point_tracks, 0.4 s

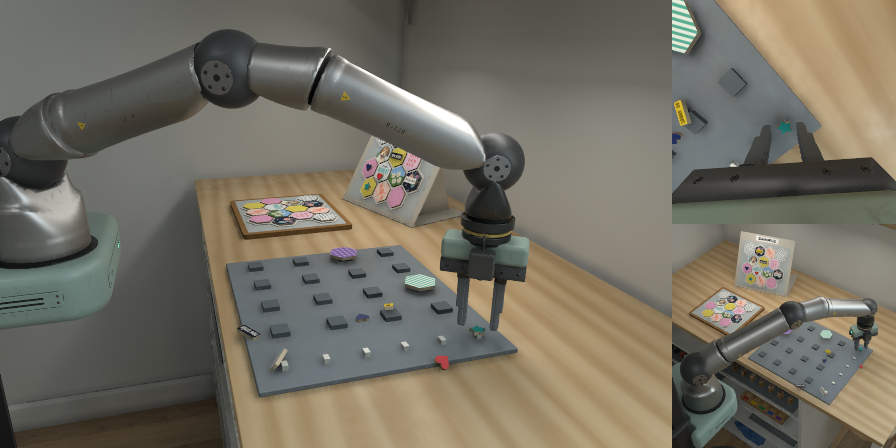R 201 132 767, 0 95 32, 94 11 -32, 33. Camera 1230, 0 -95 -32
0: (484.9, 237.0, 0.728)
1: (458.2, 313.5, 0.775)
2: (496.8, 319.8, 0.758)

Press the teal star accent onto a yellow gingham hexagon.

0: (483.9, 243.4, 0.732)
1: (457.5, 319.3, 0.779)
2: (495.8, 325.6, 0.762)
